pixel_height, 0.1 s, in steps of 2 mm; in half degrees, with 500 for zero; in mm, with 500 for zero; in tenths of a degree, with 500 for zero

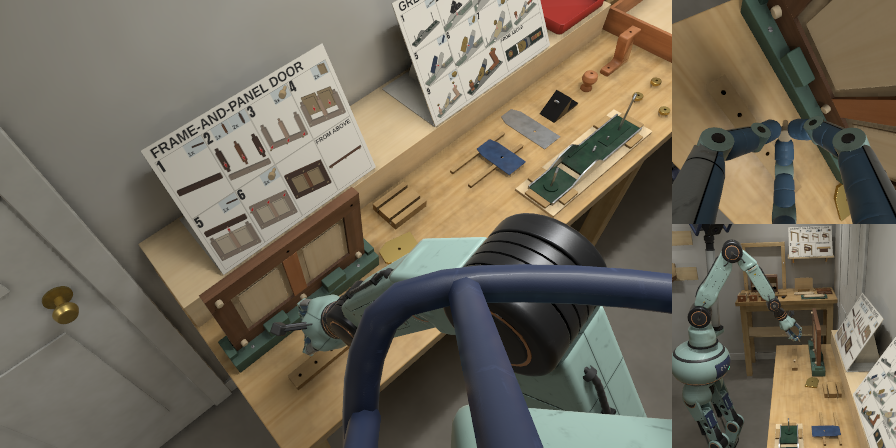R -134 911 395, -40 86 31, 36 -16 92, 8, tips 0 -12 145, 11 6 145, -9 6 146. Base. Camera 1890, -8 82 56, 100 10 0

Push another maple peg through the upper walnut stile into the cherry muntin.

R311310506524501523492t500509496i489494494m511493494 B500500500
